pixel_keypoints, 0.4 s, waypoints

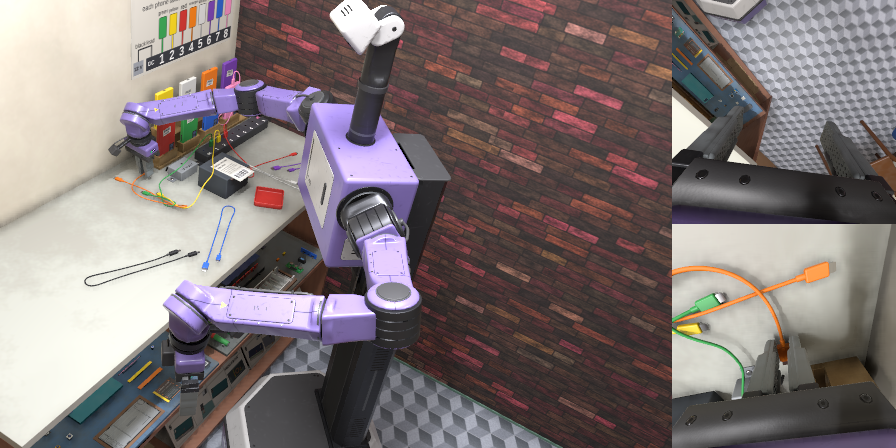R -589 -166 2039, -8 68 73, -83 -45 33, 15. L -280 303 1225, -18 78 59, 24 62 -75, 94. Base. Camera 1215, 18 -78 -59

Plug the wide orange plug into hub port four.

R298382461289425461286417457 L353676500352779500348706500 B500500500
